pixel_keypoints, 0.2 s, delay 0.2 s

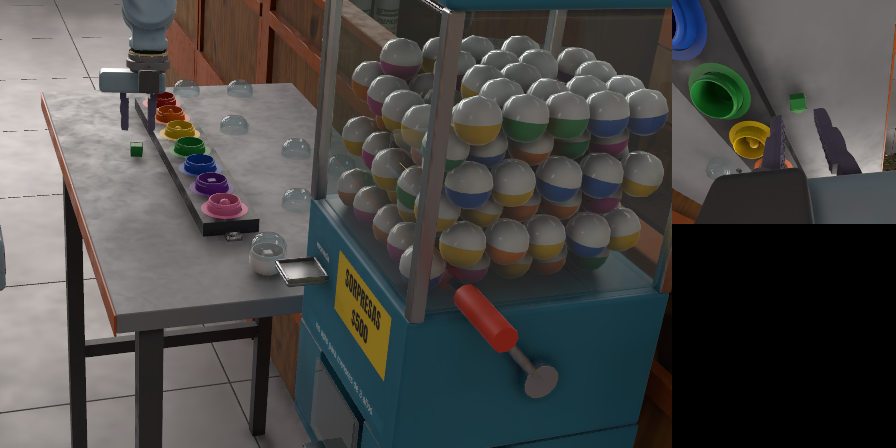R -312 -168 1782, -7 94 33, -98 0 -22, 31. Base. Camera 703, 8 -90 -43

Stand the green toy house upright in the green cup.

R312265516326374506296371508 B500500500
